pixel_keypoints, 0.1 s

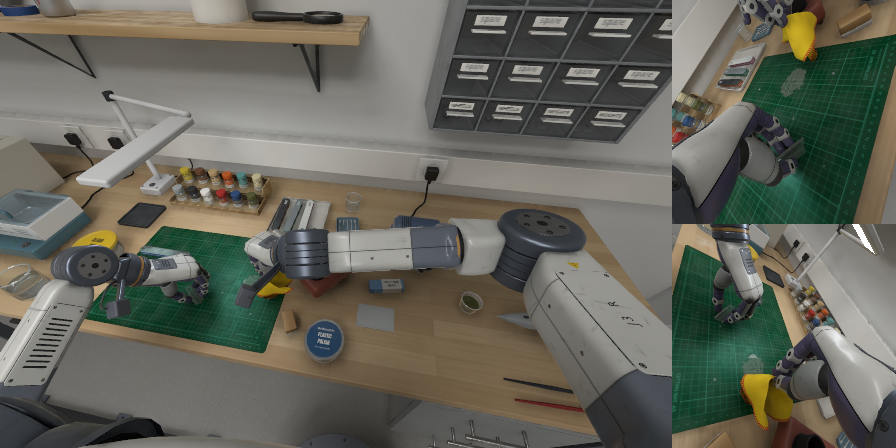R -158 103 562, -15 59 80, -73 -61 31, 0, tips 14 39 125, 22 48 125, 6 50 126, -12 47 121, -28 88 110. L -337 168 611, 0 70 71, -77 45 -45, 14, tips 15 -29 124, 21 -59 125, 4 -57 125, -13 -53 122, -27 -55 109. Camera 572, 0 -70 -71

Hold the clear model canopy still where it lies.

R431525471437573476431564476t506536482i497479490m499489495r500500500l500501500 L337559502356607507364600497t501494498i500502499m500501500r500501500l500501500
